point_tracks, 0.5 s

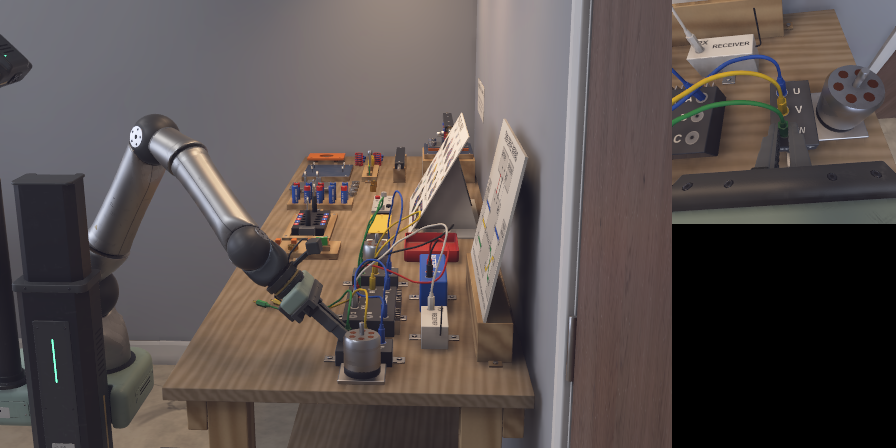R 11 192 1675, 73 67 11, -9 26 -96, 10. Base. Camera 670, -2 -97 -26
0: (291.3, 285.9, 1.661)
1: (341.7, 327.4, 1.689)
2: (340.3, 333.5, 1.660)
base: (0.000, 0.000, 0.000)

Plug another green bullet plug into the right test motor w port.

0: (291.7, 284.5, 1.660)
1: (341.9, 325.1, 1.694)
2: (340.1, 333.6, 1.655)
